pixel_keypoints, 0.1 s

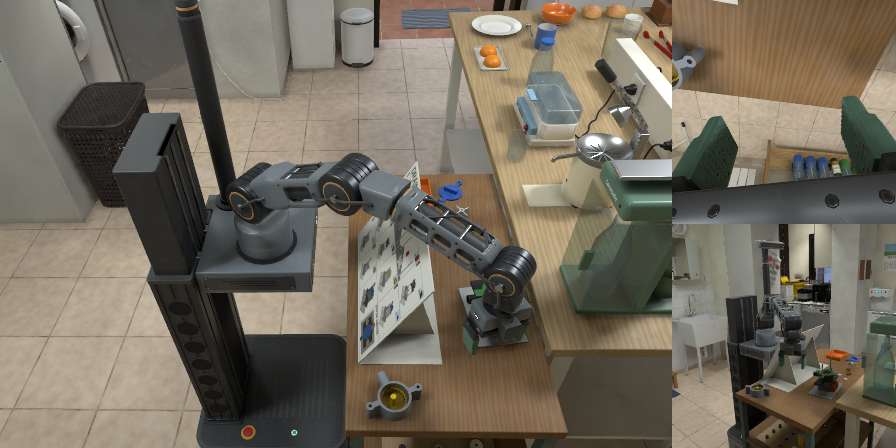R 307 221 1046, 4 73 68, 95 -24 19, 88. Base. Camera 1964, -4 -73 -69

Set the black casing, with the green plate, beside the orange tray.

R677570528646647520687613533
